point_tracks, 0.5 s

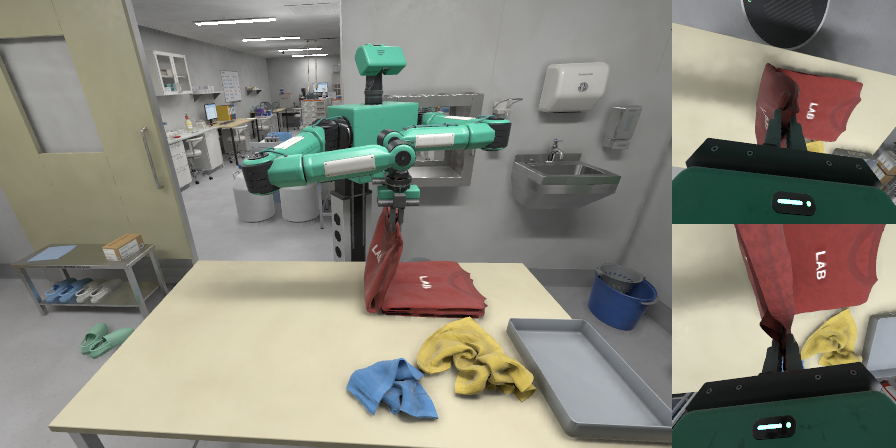R 173 10 884, 3 91 42, 100 -1 -5, 7. L 179 -74 1056, 4 91 42, 100 -1 -6, 8. Base. Camera 679, -4 -91 -42
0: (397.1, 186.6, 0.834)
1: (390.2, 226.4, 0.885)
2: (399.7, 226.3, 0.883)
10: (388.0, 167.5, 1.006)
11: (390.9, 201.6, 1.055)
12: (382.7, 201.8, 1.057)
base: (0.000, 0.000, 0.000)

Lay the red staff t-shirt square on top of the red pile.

0: (411.4, 192.7, 0.839)
1: (404.4, 232.0, 0.890)
2: (413.2, 231.8, 0.889)
10: (400.2, 172.8, 1.011)
11: (402.1, 206.5, 1.061)
12: (394.9, 206.6, 1.062)
base: (0.000, 0.000, 0.001)
